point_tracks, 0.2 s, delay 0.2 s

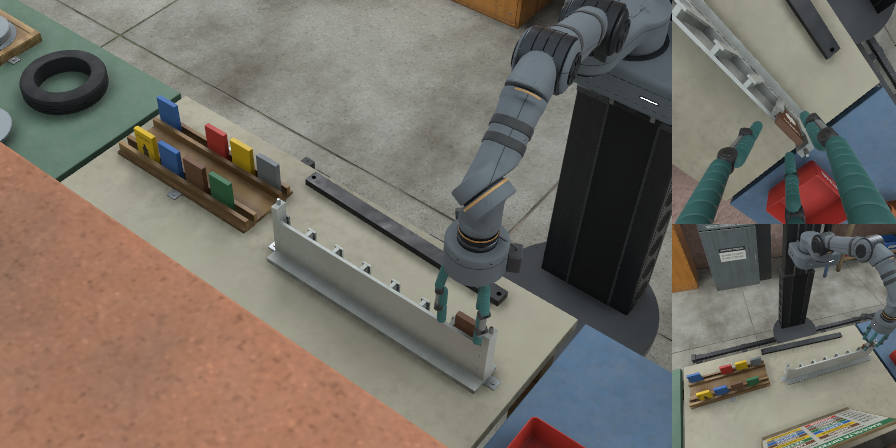R 219 158 1654, 1 69 72, 64 -56 53, 68. Base. Camera 2254, -2 -69 -73
0: (472.1, 270.2, 1.567)
1: (450.7, 333.5, 1.631)
2: (480.6, 301.5, 1.677)
base: (0.000, 0.000, 0.000)

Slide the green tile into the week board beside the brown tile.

0: (456.4, 232.8, 1.570)
1: (429.7, 301.2, 1.617)
2: (459.4, 275.6, 1.673)
